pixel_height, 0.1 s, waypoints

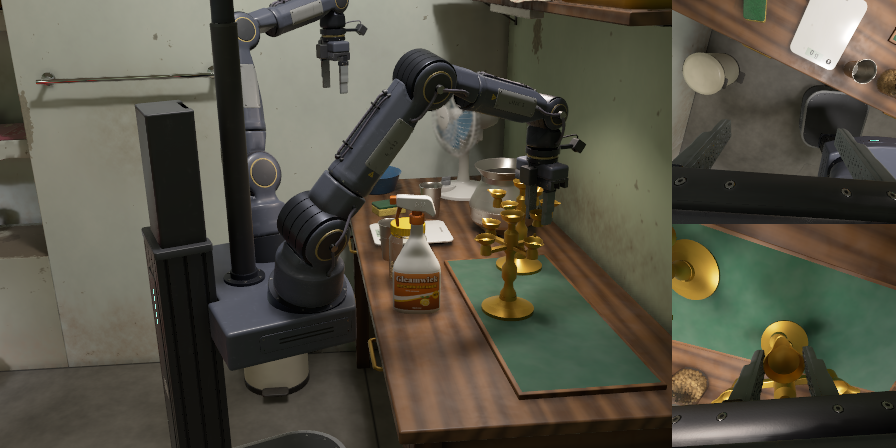R 415 508 1422, 0 100 0, 43 0 -90, 39. L -13 298 1935, 0 100 0, 39 0 -92, 110. Base. Camera 727, -1 34 94, 100 3 0

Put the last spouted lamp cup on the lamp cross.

R535219209500498500490 L334085430500500500500 B500500500
